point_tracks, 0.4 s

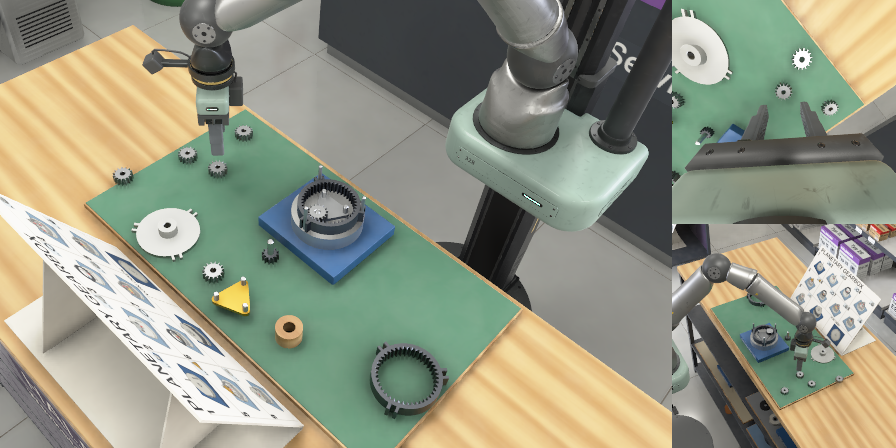R -197 -145 1114, -7 64 76, -9 -76 64, 46. Camera 866, 8 -64 -76
0: (211.7, 77.3, 1.023)
1: (216.4, 149.5, 1.093)
2: (217.5, 122.4, 1.135)

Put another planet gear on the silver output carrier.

0: (211.5, 94.5, 1.051)
1: (215.8, 163.7, 1.121)
2: (216.8, 136.8, 1.164)
